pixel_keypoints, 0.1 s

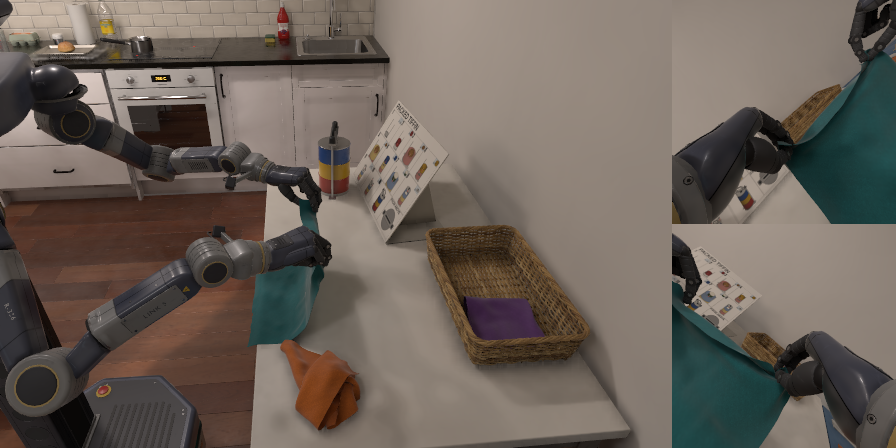R -34 76 936, 54 49 69, 69 -73 -2, 0, tips 17 45 122, 24 54 124, 6 52 124, -11 43 56, -22 42 51. L -60 -41 1156, 58 77 25, -73 36 57, 0, tips 16 -44 122, 23 -56 125, 6 -53 124, -10 -43 56, -22 -42 51. Base. Camera 1604, 0 -83 -55

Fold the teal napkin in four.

R445523508478569508485558508t500513495i498493497m500494497r500500500l501499500 L445425507472483507477480507t501488495i499510496m499505498r500500500l500500500
